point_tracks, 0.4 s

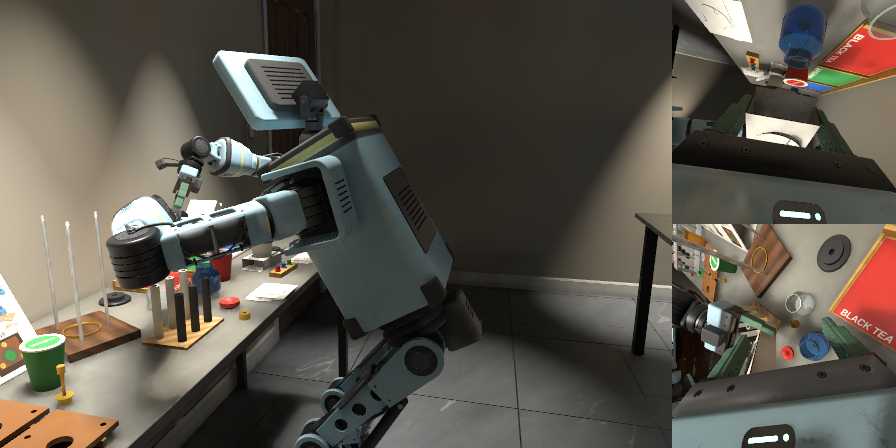R -461 -39 1512, -16 89 -42, -42 32 85, 100. L -388 40 1440, 24 31 92, -96 -6 27, 84. Base. Camera 533, -1 -98 -21
0: (186.6, 173.7, 1.562)
1: (178.2, 201.8, 1.461)
2: (171.7, 216.3, 1.563)
10: (170.3, 224.0, 1.330)
11: (176.6, 236.1, 1.454)
12: (210.4, 238.9, 1.426)
base: (0.000, 0.000, 0.000)

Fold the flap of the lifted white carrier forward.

0: (190.3, 180.8, 1.541)
1: (185.0, 212.3, 1.446)
2: (173.0, 223.1, 1.544)
10: (170.3, 223.9, 1.329)
11: (177.2, 236.0, 1.453)
12: (209.8, 238.7, 1.426)
